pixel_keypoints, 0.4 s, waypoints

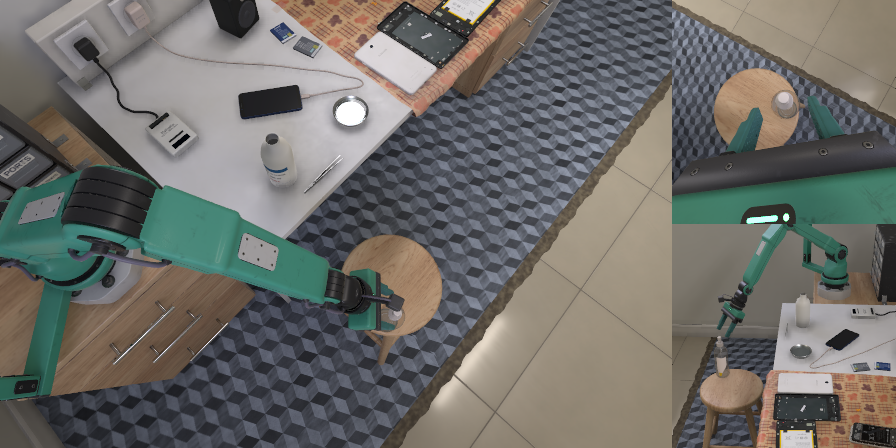R 110 182 773, 56 36 75, -4 91 -41, 62. Camera 1477, -1 -34 -94

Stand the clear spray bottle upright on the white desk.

R525612529553600525554657526
